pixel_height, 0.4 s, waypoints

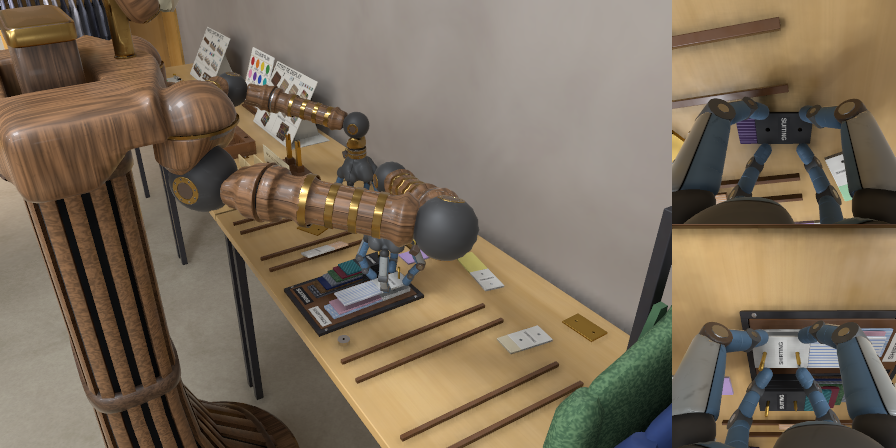R 103 870 1252, -1 100 2, -95 -1 30, 68, tips 0 -44 178, 44 -3 178, -3 44 178, -43 3 178. L 39 908 1725, 1 100 0, 43 0 90, 68, tips 0 43 178, 45 2 178, -3 -44 178, -44 -2 179. Base. Camera 928, -2 49 87, 100 4 0

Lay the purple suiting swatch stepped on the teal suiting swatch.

R388280044498499499485t500504499i493503498m503493498r507497498 L358205019500500500485t500495499i491498497m502509497r510502497 B500500500
